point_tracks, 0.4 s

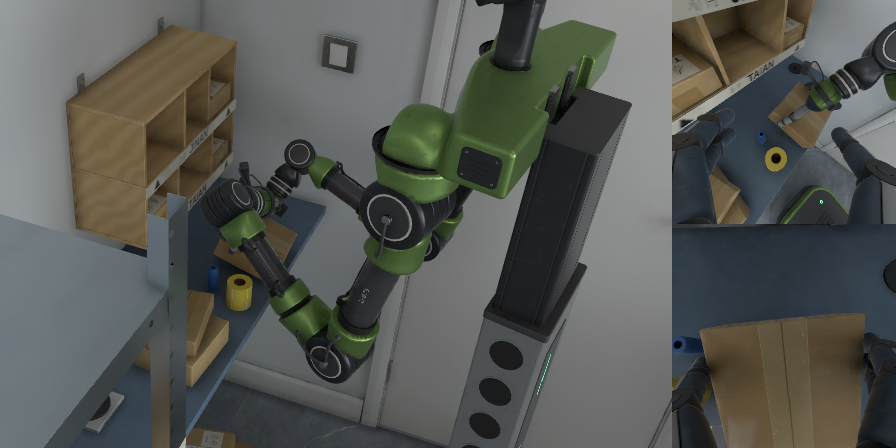R -223 13 2079, -56 58 59, 25 -57 79, 126, tips 0 -86 138, 12 85 140, -12 86 139. L -200 -35 1836, -28 6 96, 95 -13 28, 106, tips 0 62 146, 12 -61 147, -12 -61 147. Base. Camera 1320, 11 -81 -57
0: (268.5, 199.1, 2.008)
1: (232.9, 246.2, 2.022)
2: (252.8, 211.8, 2.137)
3: (0.000, -0.086, 0.138)
4: (0.012, 0.085, 0.140)
5: (-0.012, 0.086, 0.139)
10: (252.0, 202.3, 1.720)
11: (270.4, 203.3, 1.853)
12: (212.5, 210.6, 1.818)
13: (0.000, 0.062, 0.146)
14: (0.012, -0.061, 0.147)
15: (-0.012, -0.061, 0.147)
base: (0.000, 0.000, 0.000)

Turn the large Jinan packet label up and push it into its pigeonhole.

0: (298.3, 205.9, 1.999)
1: (248.8, 239.9, 2.000)
2: (268.6, 206.0, 2.115)
3: (0.000, -0.054, 0.149)
4: (0.012, 0.059, 0.149)
5: (-0.012, 0.058, 0.149)
10: (251.9, 202.4, 1.720)
11: (270.3, 203.3, 1.853)
12: (212.3, 210.6, 1.817)
